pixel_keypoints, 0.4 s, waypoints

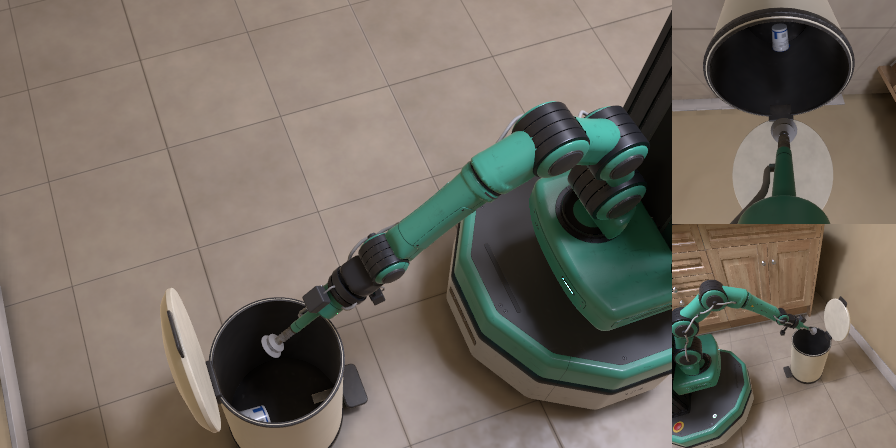R -113 214 1481, -70 58 42, 41 80 -44, 40. Camera 1823, 0 -48 -88

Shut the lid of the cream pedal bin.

R474615470403640440415686438
